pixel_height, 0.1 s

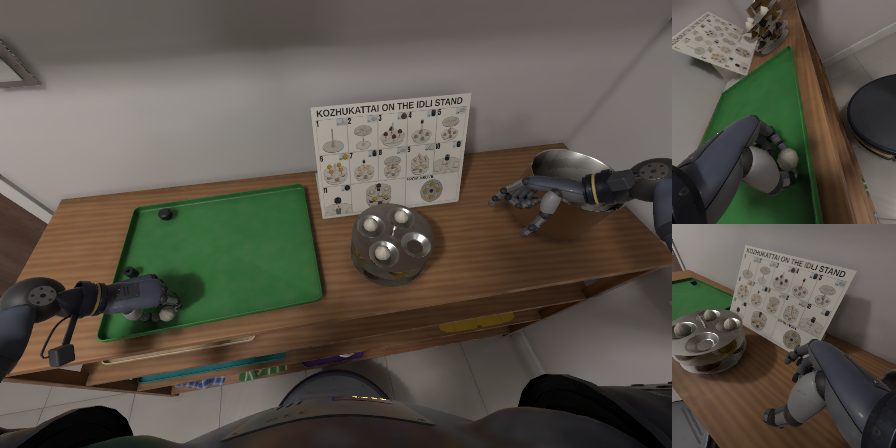R 393 489 365, -45 87 -22, -44 0 90, 52, tips 15 1 124, 15 92 126, 6 44 74, -9 40 66, -21 39 60. L -389 622 187, 0 100 0, -87 0 -50, 17, tips 15 -24 124, 15 -68 125, 7 -44 71, -10 -40 63, -21 -39 57. Base. Head -3 55. Camera 641, 0 82 57, 100 0 0

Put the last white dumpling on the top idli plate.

R508215152500500500501t499500500i500500500m500500500r500500500l500500500 L166310028500500500485t501494499i501507499m500500498r500500498l500500498 B500500500
